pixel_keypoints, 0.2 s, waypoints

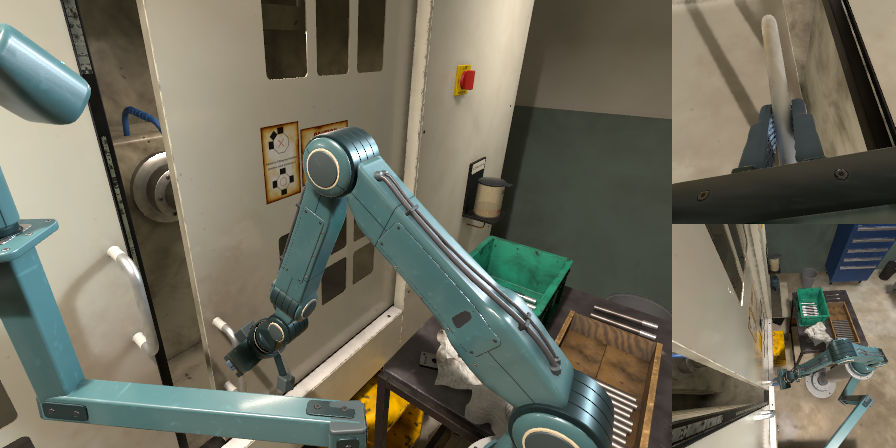R -202 280 783, -55 51 65, -55 36 -75, 16. Camera 1418, 0 -91 -42

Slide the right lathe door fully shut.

R405695456386715456374729459
